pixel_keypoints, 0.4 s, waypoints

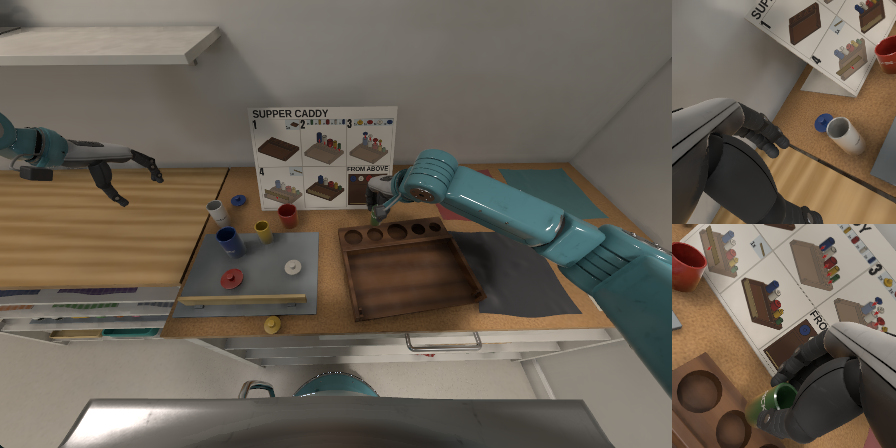R 104 -32 579, 0 61 79, -34 -75 57, 25, tips 15 27 125, 21 65 125, 4 68 126. L -450 -82 514, 1 62 79, -42 72 -56, 70, tips 15 -4 125, 21 -90 126, 4 -89 125. Base. Head 0 52. Camera 1357, 0 -62 -79

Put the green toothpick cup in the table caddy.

R618422524602482529595469513t501513497i499495498m500494498 L260375500284466496323427504t500500500i500500500 B500500500 E499500
